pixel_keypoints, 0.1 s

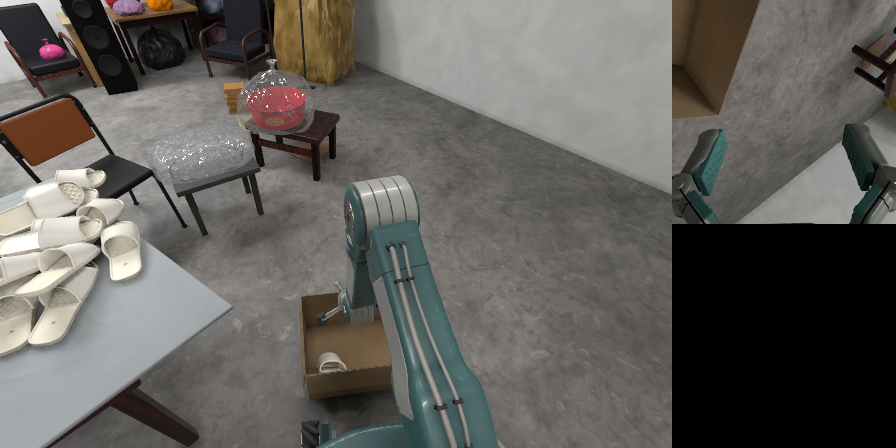R 23 214 941, -16 6 99, -55 -83 -3, 70. Base. Head -6 46. Camera 1484, 0 -70 -72

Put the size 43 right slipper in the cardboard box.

R520594460521598470501563462 B500500500
